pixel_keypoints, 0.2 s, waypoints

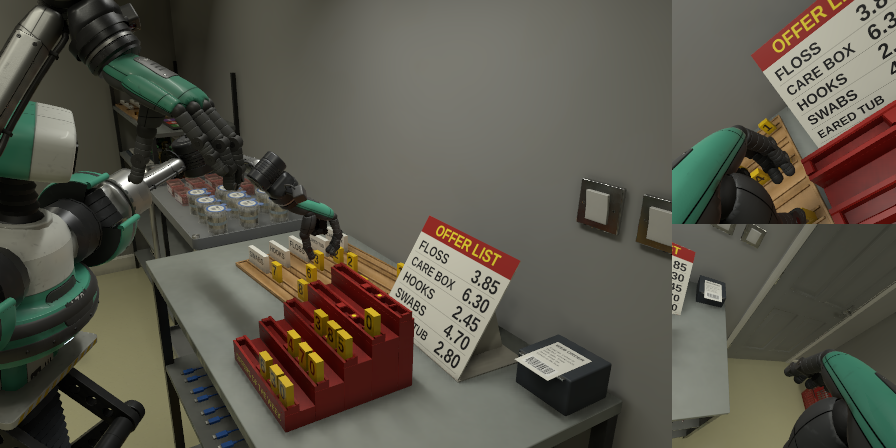R -172 -56 640, 1 94 34, 99 2 -11, 96, tips 15 -12 123, 21 106 124, 4 106 125, -13 107 122, -28 104 102. L -32 59 1221, 4 94 35, -85 22 -47, 32, tips 15 -23 125, 24 -70 125, 6 -70 125, -10 -40 66, -21 -39 60. Base. Camera 660, -1 -94 -34

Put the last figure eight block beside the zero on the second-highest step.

R338263500 L475469542469547542486540540t500500500i500500500m500501500r500500500l500500500 B500500500
